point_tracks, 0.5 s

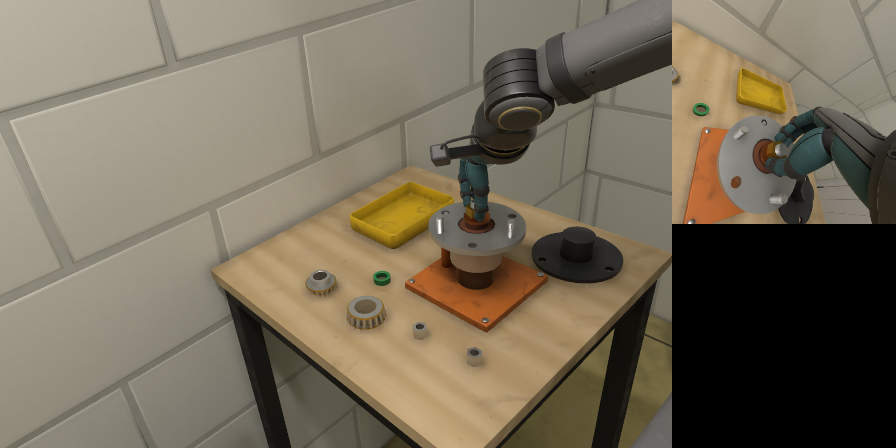R 186 -24 720, 12 85 51, -2 -51 86, 24, tips 13 21 104, 20 58 105, 6 58 105. Base. Camera 504, -12 -85 -51
0: (476.5, 119.0, 0.659)
1: (479.3, 213.3, 0.701)
2: (471.3, 197.1, 0.739)
3: (0.013, 0.021, 0.104)
4: (0.020, 0.058, 0.105)
5: (0.006, 0.058, 0.105)
base: (0.000, 0.000, 0.000)

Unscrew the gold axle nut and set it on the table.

0: (476.5, 119.3, 0.659)
1: (482.3, 207.7, 0.713)
2: (467.8, 202.9, 0.727)
3: (0.014, 0.039, 0.100)
4: (0.019, 0.046, 0.103)
5: (0.005, 0.046, 0.102)
